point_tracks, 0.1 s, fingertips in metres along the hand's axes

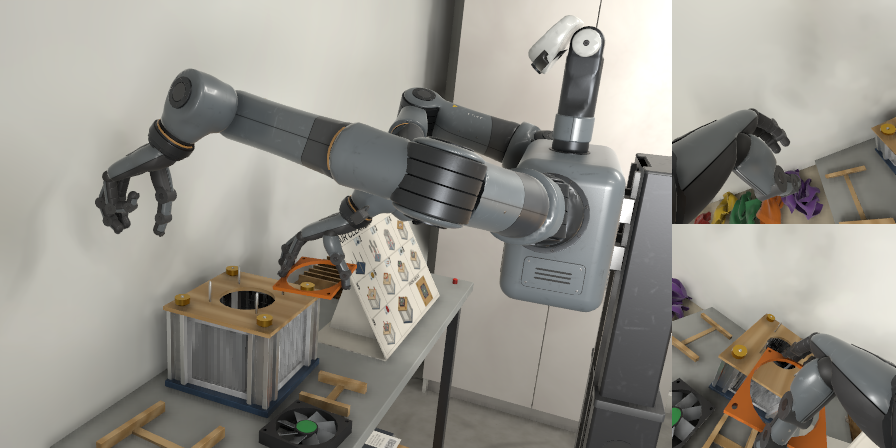R -44 99 1198, -13 96 25, -91 -21 35, 96, tips 17 -21 117, 29 106 124, 6 112 123, -18 112 119. L -294 -1 955, -6 95 30, 97 12 -19, 44, tips 17 -17 123, 26 -77 124, 6 -77 125, -13 -40 67. Base. Camera 697, 6 -95 -29
0: (319.8, 213.9, 1.168)
1: (340.1, 282.9, 1.178)
2: (284.7, 268.0, 1.218)
3 thumb: (0.017, -0.021, 0.117)
4 index: (0.029, 0.106, 0.124)
5 middle: (0.006, 0.112, 0.123)
6 ring: (-0.018, 0.112, 0.119)
10: (136.9, 143.5, 0.920)
11: (158.8, 225.2, 0.949)
12: (119.9, 219.9, 0.962)
13 thumb: (0.017, -0.017, 0.123)
14 index: (0.026, -0.077, 0.124)
15 middle: (0.006, -0.077, 0.125)
16 ring: (-0.013, -0.040, 0.067)
base: (0.000, 0.000, 0.000)

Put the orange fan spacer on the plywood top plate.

0: (294.1, 208.7, 1.186)
1: (312.9, 277.1, 1.195)
2: (259.3, 261.6, 1.235)
3 thumb: (0.016, -0.018, 0.119)
4 index: (0.029, 0.108, 0.122)
5 middle: (0.006, 0.107, 0.124)
6 ring: (-0.018, 0.108, 0.120)
10: (136.4, 143.6, 0.920)
11: (158.4, 225.3, 0.950)
12: (119.5, 220.0, 0.962)
16 ring: (-0.013, -0.040, 0.066)
